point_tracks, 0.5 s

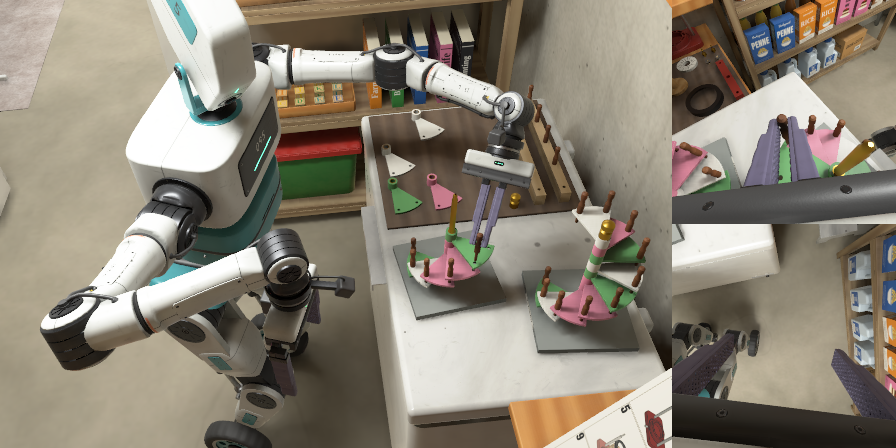R -57 213 1136, 6 65 76, -26 74 -62, 128. L 280 31 1329, -24 97 10, -93 -25 27, 11. Base. Camera 1248, -6 -65 -76
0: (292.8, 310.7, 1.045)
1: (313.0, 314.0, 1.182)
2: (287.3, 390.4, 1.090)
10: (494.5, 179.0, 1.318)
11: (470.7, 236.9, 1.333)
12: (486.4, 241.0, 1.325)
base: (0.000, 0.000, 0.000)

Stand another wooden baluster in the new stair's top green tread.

10: (493.5, 182.2, 1.328)
11: (470.5, 239.7, 1.343)
12: (484.9, 243.5, 1.335)
